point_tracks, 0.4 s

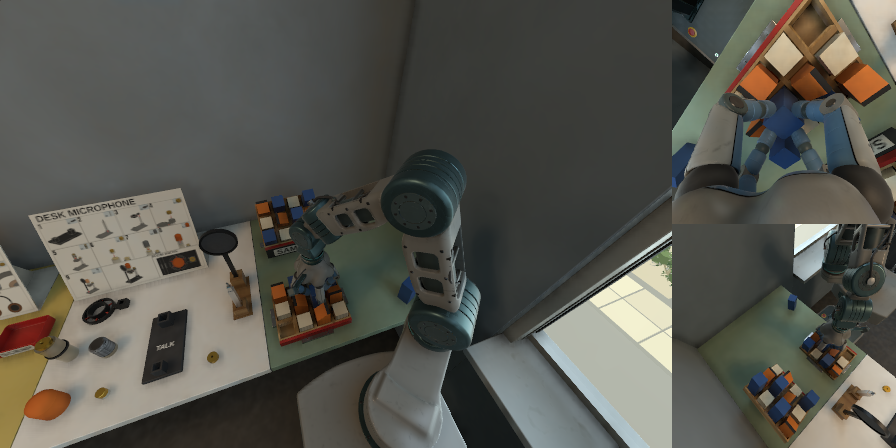R -59 195 750, 1 70 71, -31 -67 67, 35, tips 0 -27 157, 27 0 157, 0 27 157, -28 0 157. Base. Camera 780, 0 -70 -72
0: (312.6, 264.5, 0.664)
1: (317.8, 295.5, 0.731)
2: (313.0, 280.0, 0.768)
3: (0.000, -0.027, 0.157)
4: (0.027, 0.000, 0.157)
5: (0.000, 0.027, 0.157)
6: (-0.028, 0.000, 0.157)
base: (0.000, 0.000, 0.000)

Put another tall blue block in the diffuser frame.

0: (312.8, 265.9, 0.669)
1: (317.9, 296.4, 0.737)
2: (313.2, 281.2, 0.773)
3: (0.000, -0.028, 0.157)
4: (0.028, 0.000, 0.157)
5: (0.000, 0.028, 0.157)
6: (-0.029, 0.000, 0.157)
